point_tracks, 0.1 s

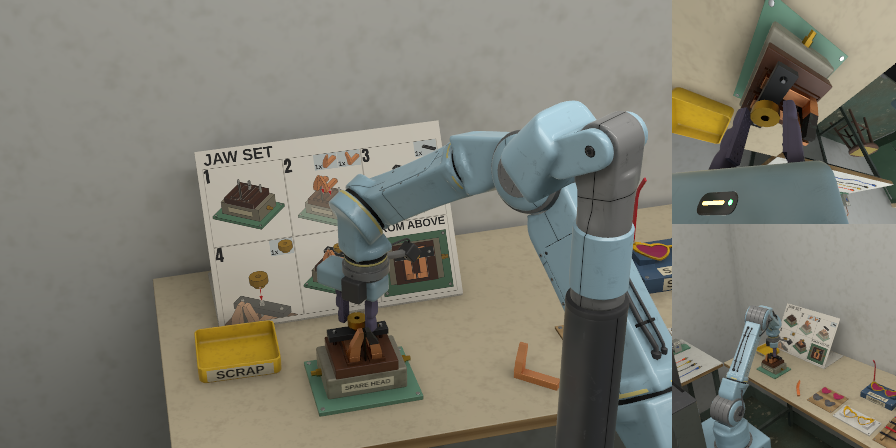R 48 147 1655, 4 87 49, 82 25 -52, 38. Base. Camera 1877, -4 -87 -50
0: (364.5, 252.5, 1.596)
1: (350.8, 315.3, 1.670)
2: (382.9, 326.8, 1.640)
base: (0.000, 0.000, 0.000)

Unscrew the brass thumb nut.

0: (359.3, 254.9, 1.592)
1: (352.9, 314.1, 1.673)
2: (371.5, 332.9, 1.628)
